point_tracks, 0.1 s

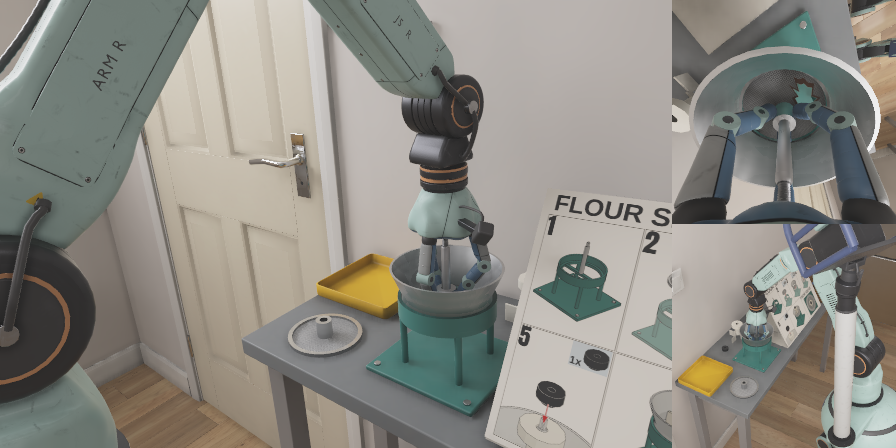R 152 91 712, 10 93 34, -97 1 23, 23, tips 0 -18 147, 17 10 147, -17 10 147. Base. Camera 457, -9 -94 -34
0: (443.6, 206.9, 0.671)
1: (461.6, 289.7, 0.707)
2: (429.8, 289.2, 0.717)
3: (0.000, -0.018, 0.147)
4: (0.017, 0.010, 0.147)
5: (-0.017, 0.010, 0.147)
base: (0.000, 0.000, 0.000)

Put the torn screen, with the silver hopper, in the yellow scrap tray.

0: (443.5, 207.0, 0.671)
1: (454.9, 289.7, 0.709)
2: (436.2, 289.4, 0.715)
3: (0.000, -0.006, 0.141)
4: (0.003, 0.002, 0.139)
5: (-0.003, 0.002, 0.139)
